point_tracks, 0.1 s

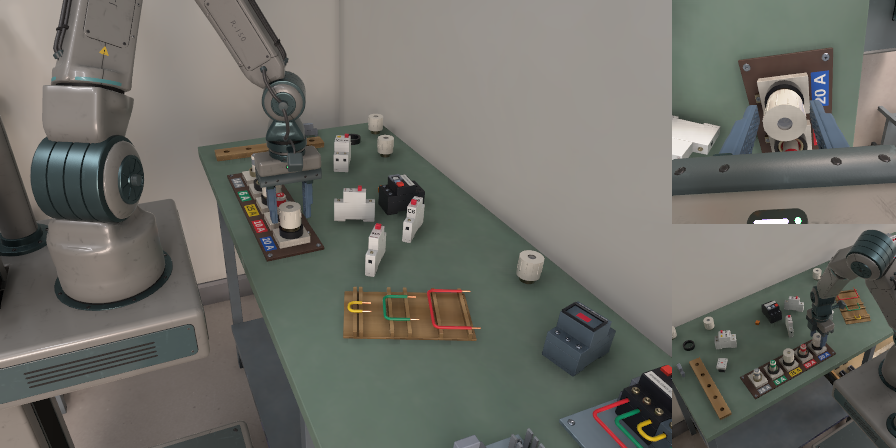R -85 -21 1022, 0 85 53, -95 17 -27, 53. Base. Camera 1378, 0 -85 -52
0: (286.3, 152.9, 0.959)
1: (308.3, 208.7, 1.032)
2: (270.5, 215.1, 1.013)
base: (0.000, 0.000, 0.000)

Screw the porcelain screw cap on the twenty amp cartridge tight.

0: (286.0, 153.0, 0.959)
1: (303.1, 204.8, 1.045)
2: (274.9, 219.5, 0.999)
